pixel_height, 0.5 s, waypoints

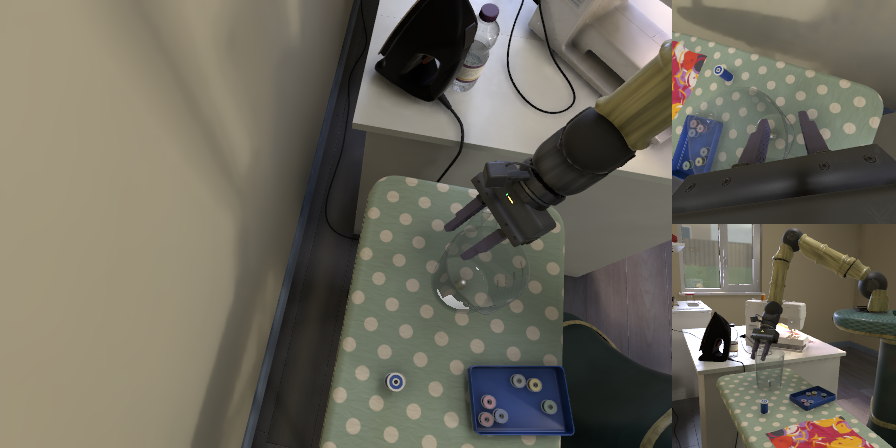R 192 603 193, -52 81 -28, -39 7 92, 40. Camera 727, 0 94 34, 100 0 0

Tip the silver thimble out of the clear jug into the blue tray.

R461238124500500500460
